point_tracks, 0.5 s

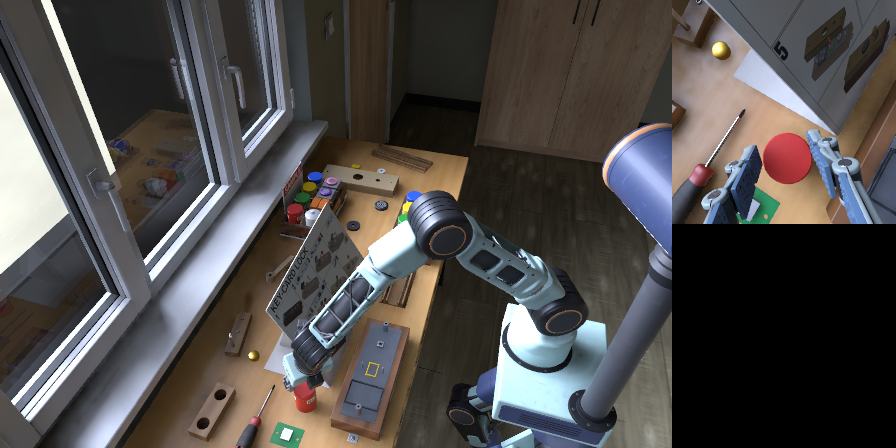R -81 378 1254, -13 49 86, 90 -32 31, 52. Base. Camera 1214, -3 -75 -66
0: (305.8, 366.2, 1.151)
1: (288.0, 384.7, 1.243)
2: (315.3, 372.5, 1.266)
base: (0.000, 0.000, 0.000)

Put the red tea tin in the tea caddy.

0: (306.6, 368.7, 1.152)
1: (285.1, 388.7, 1.241)
2: (319.6, 373.1, 1.270)
